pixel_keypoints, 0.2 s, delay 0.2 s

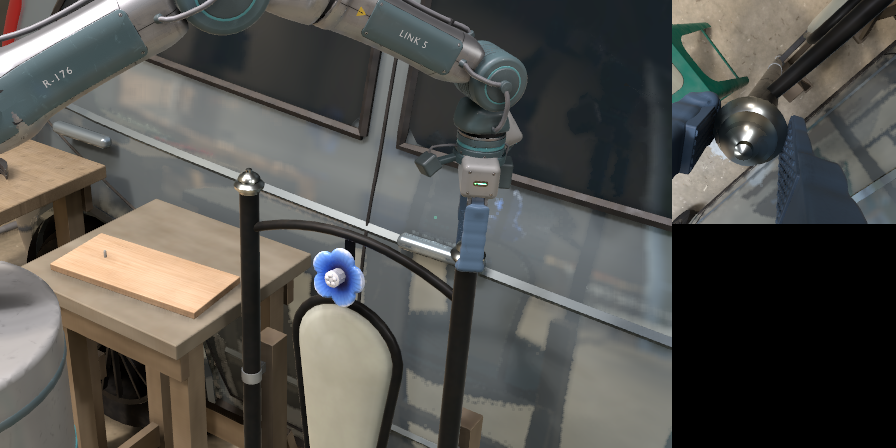R 183 32 1319, -4 89 46, 7 -45 89, 46. Base. Camera 1623, 3 -89 -46

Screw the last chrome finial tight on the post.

R652421493627545505659532482 B500500500
